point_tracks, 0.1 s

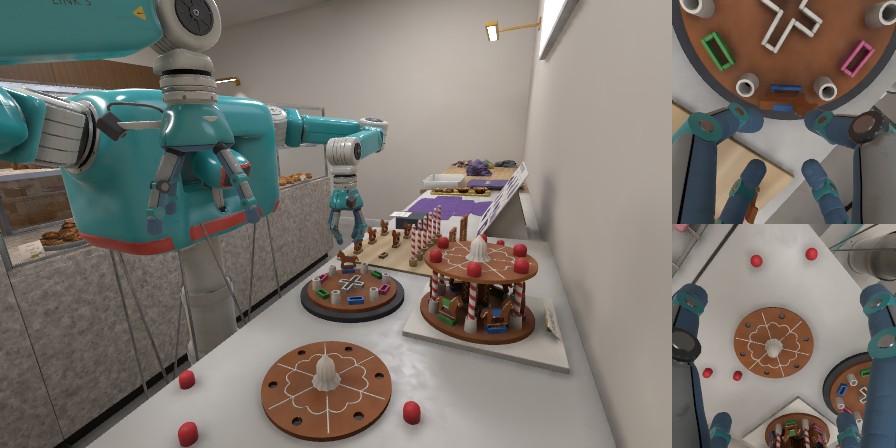R -163 -17 421, 5 96 26, 46 -26 85, 126, tips 0 -73 123, 72 0 123, 0 72 123, -72 0 123. L 29 33 847, 4 97 24, -62 21 -75, 44, tips 0 29 123, 28 0 123, 0 -29 123, -28 0 123. Base. Camera 1224, -5 -96 -27
0: (191.8, 110.0, 0.390)
1: (154.2, 224.2, 0.359)
2: (246.3, 198.3, 0.484)
3: (0.000, -0.073, 0.123)
4: (0.072, 0.000, 0.123)
5: (0.000, 0.072, 0.123)
6: (-0.072, 0.000, 0.123)
10: (344.6, 189.3, 0.819)
11: (338.7, 239.1, 0.823)
12: (353.6, 233.0, 0.871)
13: (0.000, 0.029, 0.123)
14: (0.028, 0.000, 0.123)
15: (0.000, -0.029, 0.123)
16: (-0.028, 0.000, 0.123)
base: (0.000, 0.000, 0.000)

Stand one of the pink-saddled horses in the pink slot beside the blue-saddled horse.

0: (192.2, 109.9, 0.391)
1: (154.6, 223.8, 0.360)
2: (246.5, 198.1, 0.485)
10: (347.8, 182.8, 0.860)
11: (344.3, 230.5, 0.863)
12: (353.8, 224.5, 0.918)
13: (0.000, 0.028, 0.124)
14: (0.029, 0.000, 0.123)
16: (-0.029, 0.000, 0.123)
